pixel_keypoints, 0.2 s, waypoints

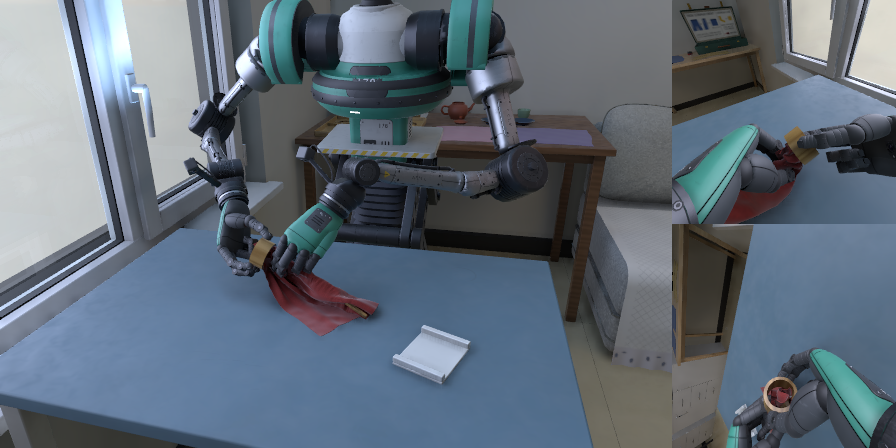R -142 50 898, 72 34 -60, -44 90 -2, 45, tips 15 15 124, 24 75 125, 6 76 125, -10 43 56, -22 42 51. L -95 77 903, -41 72 55, 46 -36 81, 0, tips 15 -39 126, 24 -55 127, 7 -52 126, -10 -41 62, -21 -39 57. Base. Camera 478, -3 -92 -39

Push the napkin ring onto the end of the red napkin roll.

R388505504431522500418559501t502518497i499491499m500491498r500500500l501499501 L472490500450558500444565500t500491497i499506498m500504498r500500499l500500500 B500500500
